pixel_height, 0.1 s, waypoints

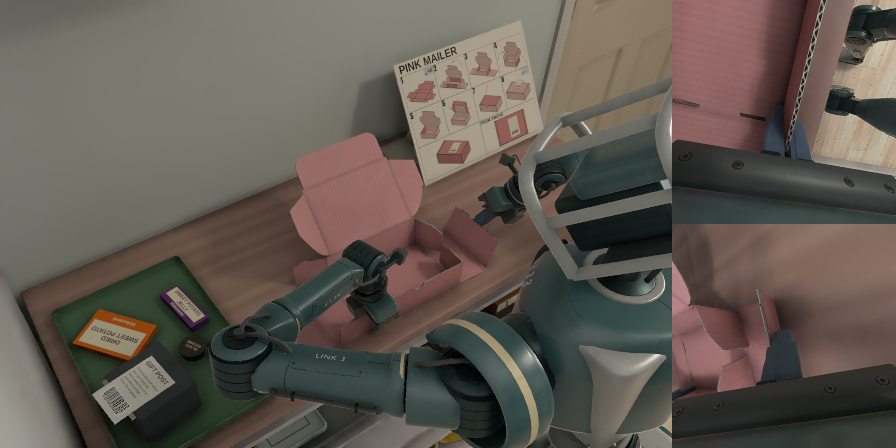R 300 970 1054, -54 82 16, 78 42 47, 0. L 74 1001 807, 15 98 16, 53 6 -84, 3. Base. Camera 1021, 0 68 74, 100 0 0

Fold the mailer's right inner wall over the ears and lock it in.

R468233030499500501500 L375327005499501498498 B500500499
